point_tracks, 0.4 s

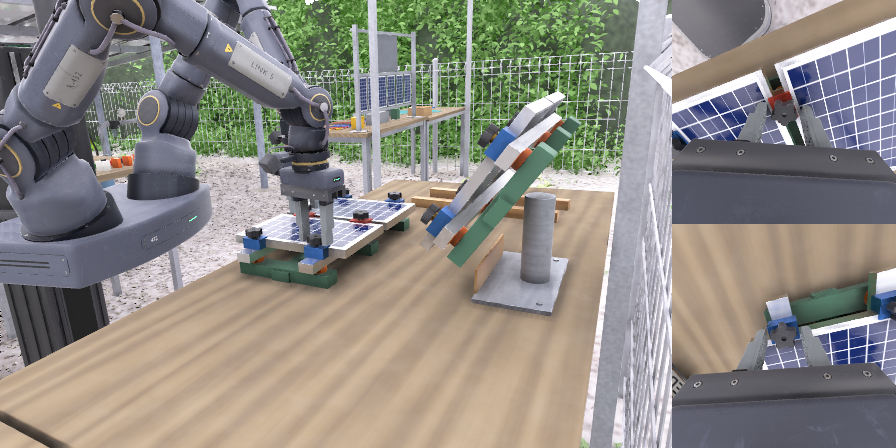R -36 21 884, 6 96 29, -77 -14 62, 43. L -71 -42 1097, 6 96 29, 82 -21 54, 43. Base. Camera 362, -5 -96 -29
0: (309.8, 167.9, 0.849)
1: (328.3, 237.5, 0.864)
2: (301.9, 232.0, 0.903)
10: (298.3, 149.6, 1.063)
11: (314.8, 201.3, 1.114)
12: (290.5, 206.8, 1.080)
base: (0.000, 0.000, 0.000)

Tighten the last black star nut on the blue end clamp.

0: (308.9, 168.1, 0.849)
1: (331.2, 232.5, 0.891)
2: (296.8, 237.3, 0.876)
10: (299.2, 149.7, 1.062)
11: (304.3, 200.6, 1.126)
12: (302.5, 207.8, 1.066)
